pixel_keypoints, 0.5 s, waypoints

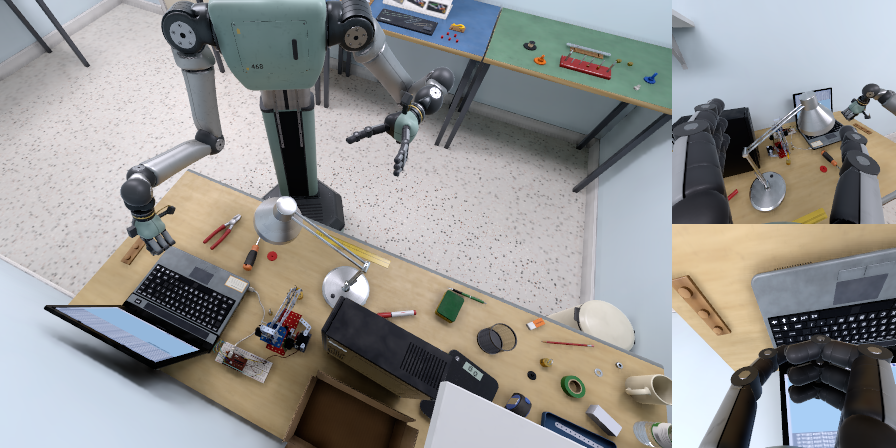R -597 80 1001, -19 72 67, 88 43 -21, 0, tips 0 0 145, 23 11 108, 0 12 108, -23 11 108. L 97 -182 764, -67 67 -31, -73 -54 42, 126, tips 0 76 145, 23 -74 147, 0 -74 147, -23 -74 147. Base. Camera 1073, 3 -48 -88

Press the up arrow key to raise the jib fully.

R312485493318524494322528494t500500500i500500500m500501501r500500500 L566350500516372500561410500 B500500500
